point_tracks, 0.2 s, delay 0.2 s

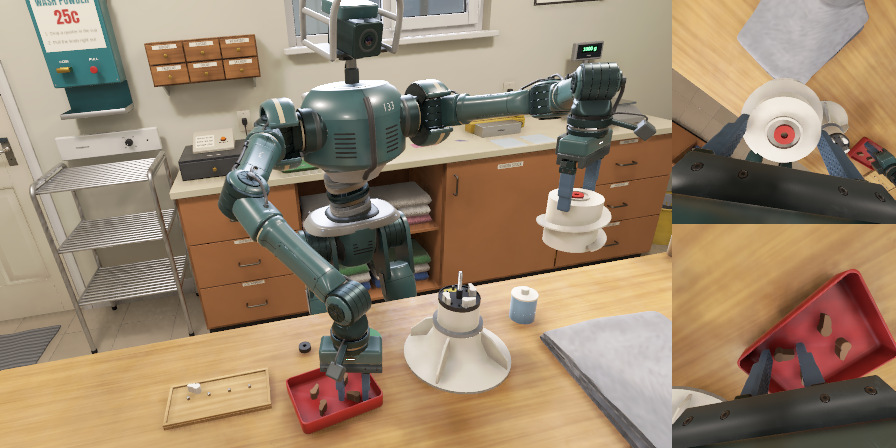R 33 321 831, 6 90 43, -99 1 10, 34. L 456 -53 828, 8 90 43, -76 33 -56, 93. Base. Camera 1508, -7 -90 -43
0: (349.7, 342.7, 0.779)
1: (366.7, 392.3, 0.828)
2: (338.3, 391.6, 0.834)
10: (586.2, 132.6, 0.777)
11: (561.8, 204.3, 0.797)
12: (588.7, 186.7, 0.860)
base: (0.000, 0.000, 0.000)

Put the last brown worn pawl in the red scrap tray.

0: (348.9, 338.6, 0.775)
1: (367.9, 388.8, 0.824)
2: (335.7, 388.0, 0.830)
10: (586.2, 132.2, 0.777)
11: (562.9, 203.3, 0.798)
12: (587.9, 187.0, 0.857)
